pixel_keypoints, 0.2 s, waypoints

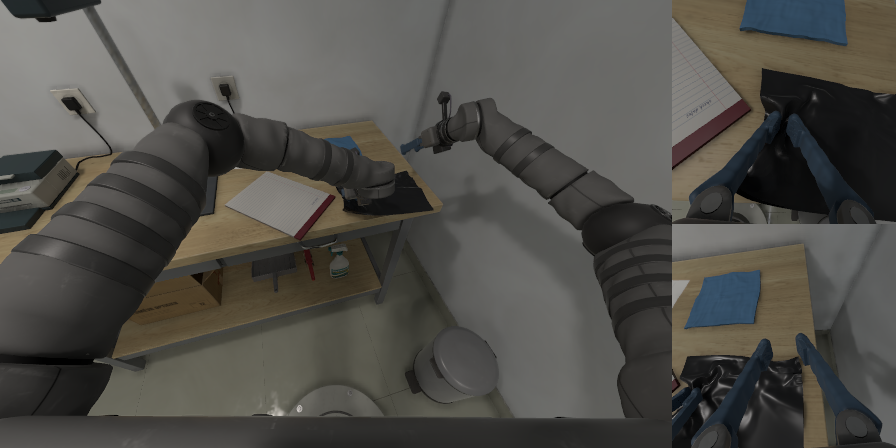R 251 -255 769, -28 -7 96, 93 -27 25, 36. L 55 -95 765, -14 2 99, 98 -16 14, 10. Camera 525, 0 -67 -74

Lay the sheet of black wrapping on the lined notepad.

R598369501 L524449500519457499512459501
